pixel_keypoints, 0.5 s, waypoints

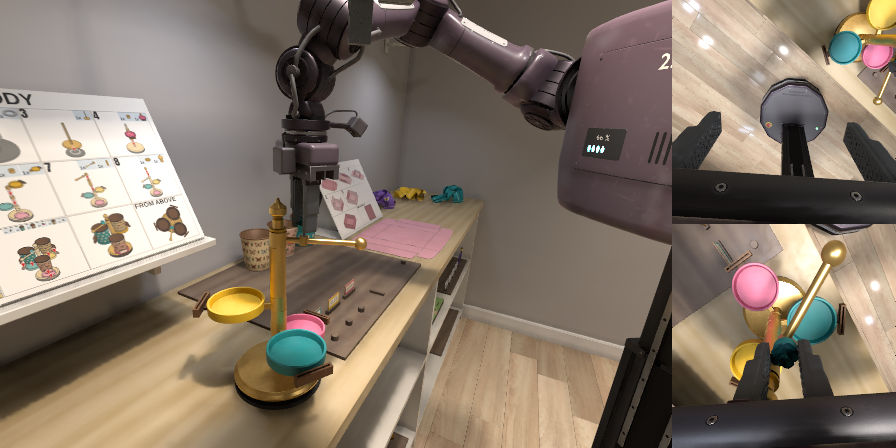R -49 -4 532, -4 96 29, 56 27 -78, 24. L 28 -156 251, -4 96 29, -12 -29 95, 110. Base. Camera 443, 4 -96 -29

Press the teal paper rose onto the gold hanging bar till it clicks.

R469384500462497497473507505 L552058497 B500500500
